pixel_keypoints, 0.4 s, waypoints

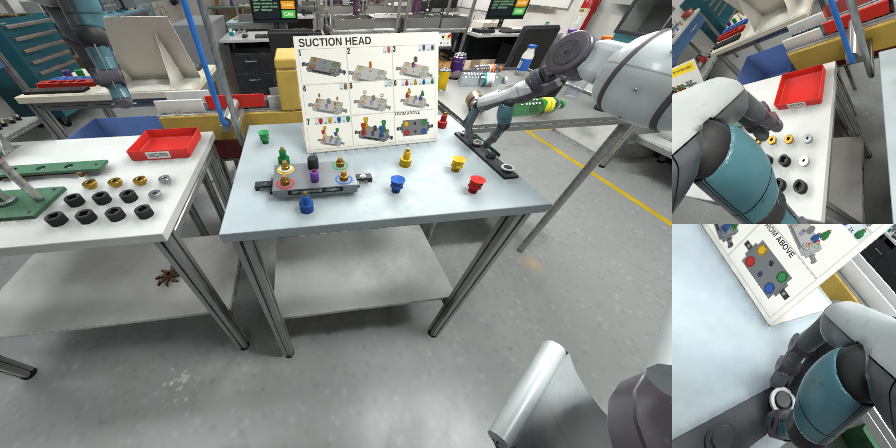R 434 -257 747, 0 71 70, -70 -50 51, 24, tips 22 33 153, 34 77 154, 9 79 154. L -333 -212 367, 0 71 71, 62 55 -55, 119, tips 22 14 152, 30 -130 154, 6 -130 154. Base. Camera 375, 0 -71 -71

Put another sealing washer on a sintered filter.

R655292456641363466632358457t500505499i500498499m500499499 L212127500 B500500500
